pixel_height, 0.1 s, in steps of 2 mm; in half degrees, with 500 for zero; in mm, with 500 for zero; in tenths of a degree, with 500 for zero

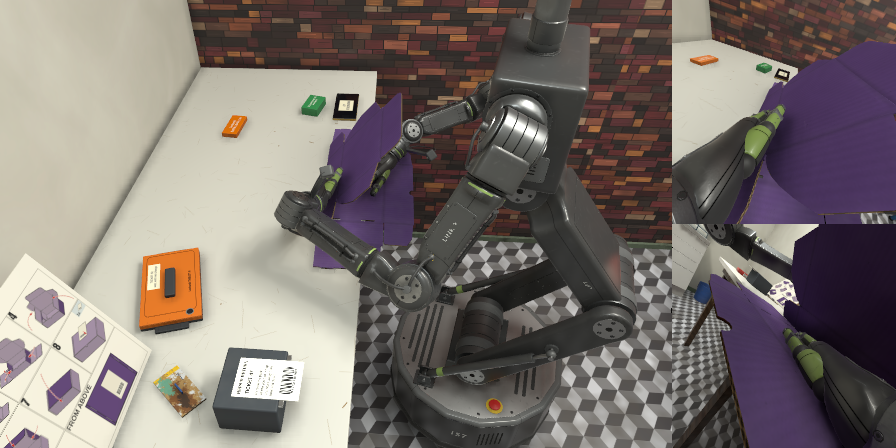R 62 966 1134, -33 87 -36, -60 -49 -64, 30, tips 56 104 75, 27 142 98, 4 155 101, -18 144 98, -39 122 87. L 16 863 1008, 75 61 23, 32 -3 -95, 27, tips 56 -103 75, 26 -139 102, 4 -151 104, -18 -145 98, -40 -123 85. Base. Camera 1711, -2 68 73, 100 2 0

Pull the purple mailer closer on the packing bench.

R367202369500499499501t500500500i500501498m500499500r500500499l500501498 L345194436502502474498t500500499i500502502m500501501r500499499l500500500 B500500500
